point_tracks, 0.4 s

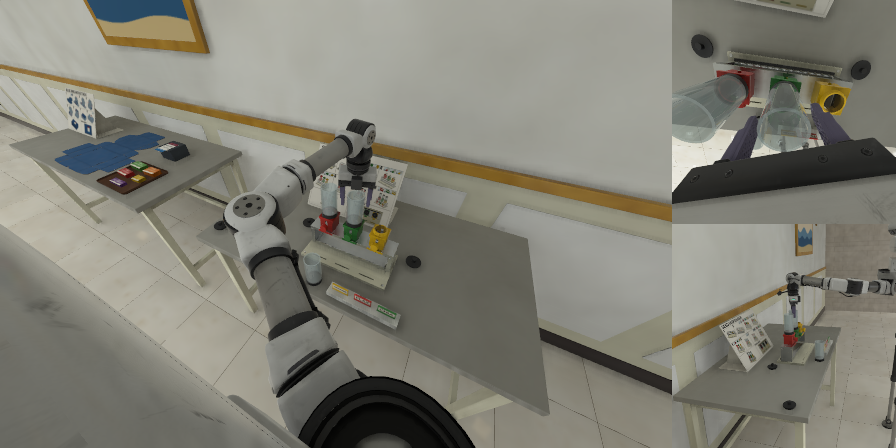R 64 -74 741, 0 72 69, 99 8 -9, 72. Base. Head 27 44. Camera 721, 0 -72 -69
0: (356.9, 168.4, 0.659)
1: (340.6, 199.7, 0.745)
2: (368.5, 201.8, 0.737)
base: (0.000, 0.000, 0.000)
head: (0.479, 0.760)

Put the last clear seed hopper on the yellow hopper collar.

0: (358.2, 145.4, 0.609)
1: (339.6, 182.4, 0.693)
2: (371.4, 183.1, 0.690)
